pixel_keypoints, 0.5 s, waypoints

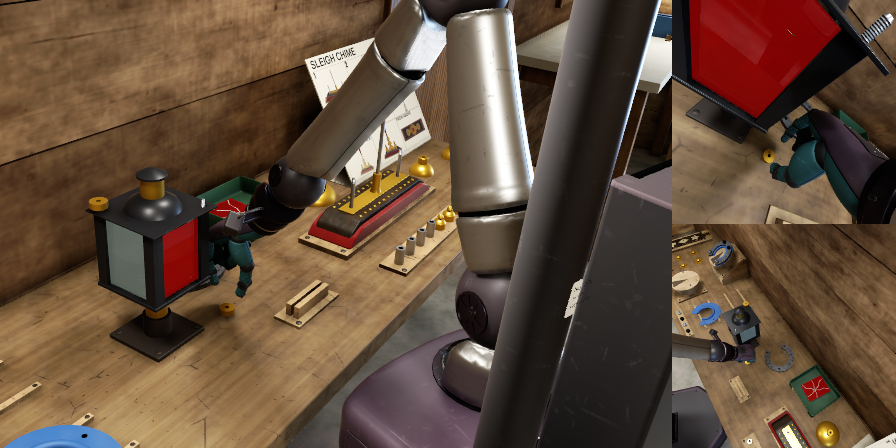R -170 93 1106, -8 88 46, -82 -32 47, 23, tips 15 20 124, 15 73 126, 6 43 74, -10 40 66, -22 39 60. Camera 665, 8 -88 -46

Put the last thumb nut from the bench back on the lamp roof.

R392521519400626520382612517t501500500m500500500r500500500l500500499
